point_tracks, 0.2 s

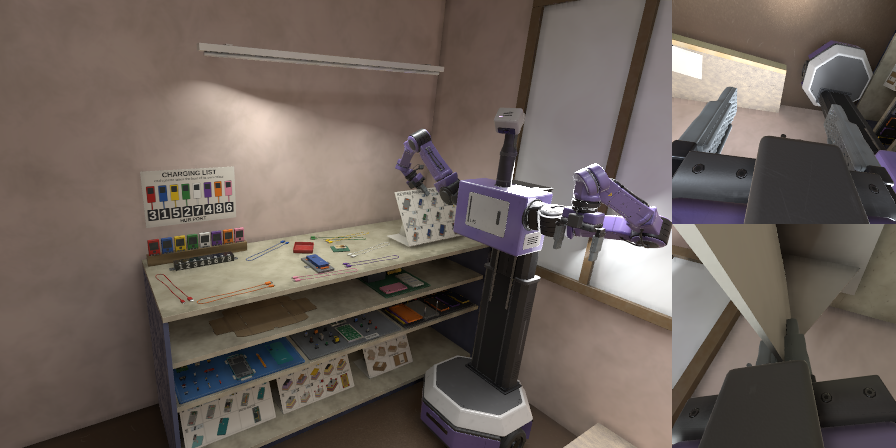R 510 -169 2260, 65 75 13, -46 25 85, 7. L 702 78 1176, -4 95 30, -51 -28 82, 94. Base. Camera 753, 4 -95 -30
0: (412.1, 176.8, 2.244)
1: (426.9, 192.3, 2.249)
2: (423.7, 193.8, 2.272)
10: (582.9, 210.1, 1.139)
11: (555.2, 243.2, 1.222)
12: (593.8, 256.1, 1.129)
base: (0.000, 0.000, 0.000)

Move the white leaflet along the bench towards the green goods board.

0: (412.0, 178.4, 2.247)
1: (426.5, 194.1, 2.254)
2: (424.1, 195.2, 2.271)
10: (583.0, 210.2, 1.139)
11: (555.3, 243.3, 1.222)
12: (594.0, 256.2, 1.129)
